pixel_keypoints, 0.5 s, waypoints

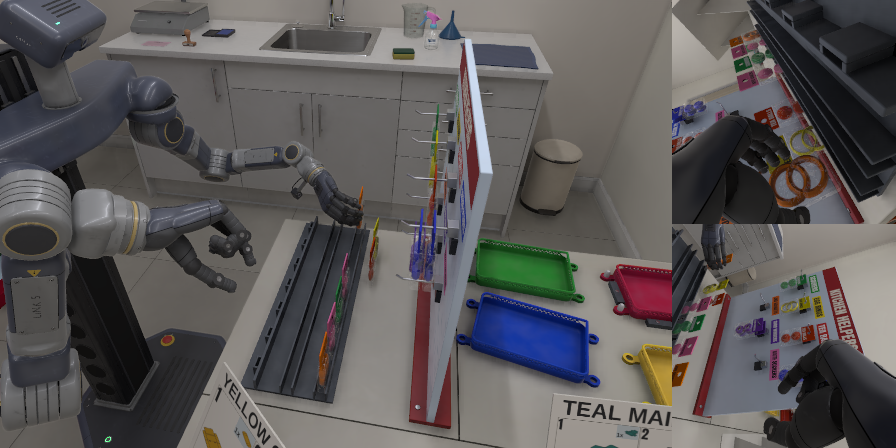R -129 60 594, 60 70 39, 47 -70 55, 16, tips 15 25 125, 15 68 126, 7 44 74, -10 41 66, -21 39 60. L 56 -28 1199, 91 40 9, 18 -60 78, 52, tips 16 -12 124, 21 -79 125, 4 -79 125, -12 -78 122, -27 -77 109. Base. Camera 788, 0 -80 -60

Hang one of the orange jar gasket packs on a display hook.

R334468500394580502408553498t500500500i500500500m500500500l500500500 L489430420535449419531471420t498498500i500501500m500501500r500501500l500500500 B500500500
